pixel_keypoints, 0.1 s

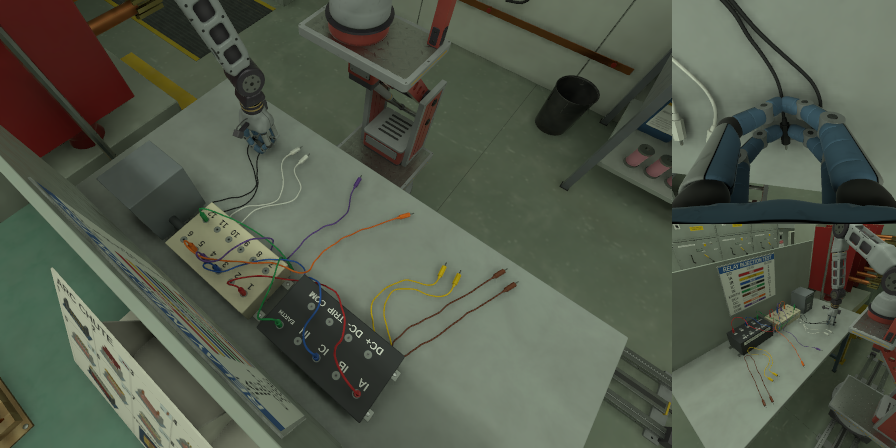R -223 -241 1037, -2 46 89, -90 -40 19, 0, tips 18 -6 145, 18 3 145, -18 11 144, -18 -9 144. Base. Camera 830, 1 -45 -89

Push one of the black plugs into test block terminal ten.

R418332480428379483423375483t500533477i500456462m500457469r500543468 B500500500
